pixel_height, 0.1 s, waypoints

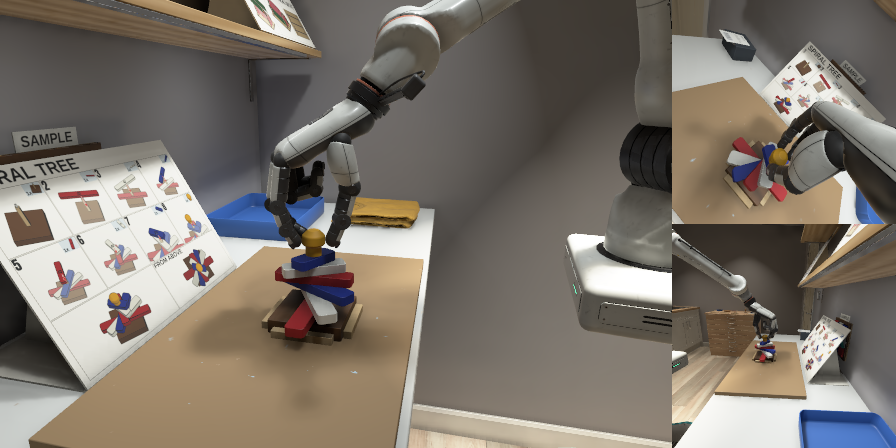R -33 195 631, 1 100 0, -100 1 -7, 28, tips 29 39 177, 28 94 178, 0 83 176, -14 59 87, -31 57 79. Base. Camera 354, 0 28 96, 100 0 0

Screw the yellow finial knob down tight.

R312231160500500500503t482500500i516492500m514511500r500500500l500500500 B500500500
